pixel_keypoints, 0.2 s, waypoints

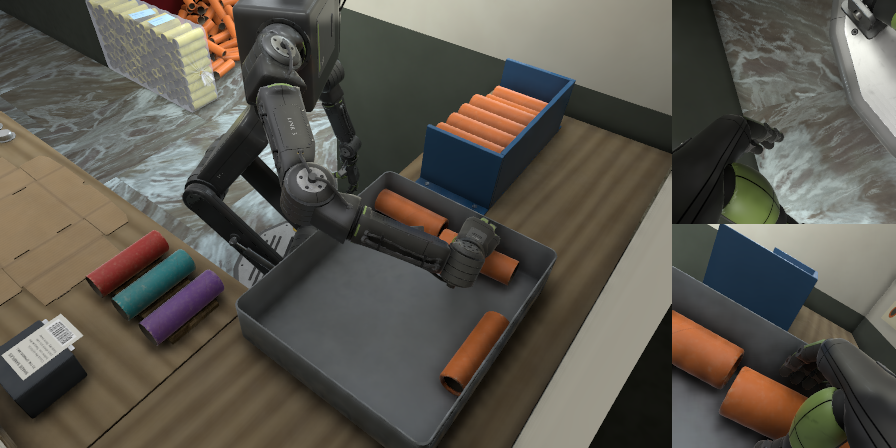R 272 48 1120, 5 35 94, 55 -79 27, 70, tips 16 4 125, 22 89 125, 4 89 125, -12 90 121, -28 91 108. L 3 -151 2018, -62 30 73, -74 -52 -42, 96, tips 15 12 123, 21 -106 124, 4 -106 125, -13 -107 122, -28 -104 102. Base. Camera 1685, -1 -70 -71

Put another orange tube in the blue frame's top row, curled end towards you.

R635509510616560510633515508t499507500i499491500m500491500r500490500l500493501 L520423501489428501511453501t500500500 B499500500
